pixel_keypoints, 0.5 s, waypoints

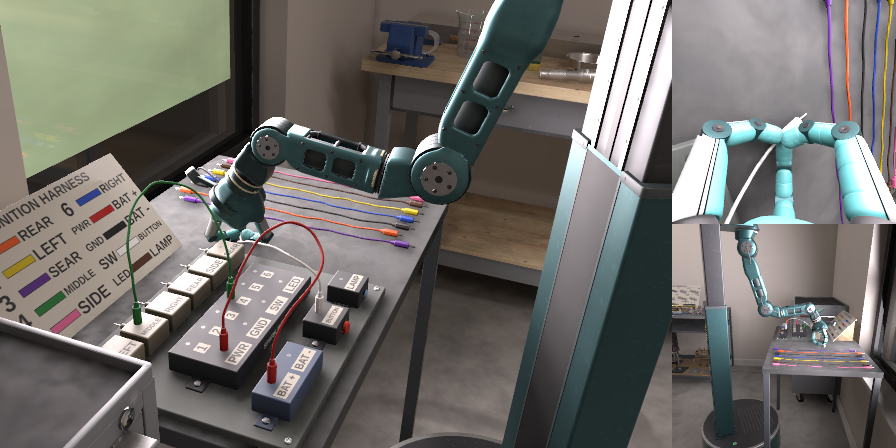R -174 19 1233, -7 52 85, 86 -41 32, 2, tips 0 -11 135, 5 3 131, -9 5 134. Base. Camera 1397, 6 -89 -46

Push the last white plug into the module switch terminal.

R402438489401497490409492489t500505498i498499501m507496497 B500500500
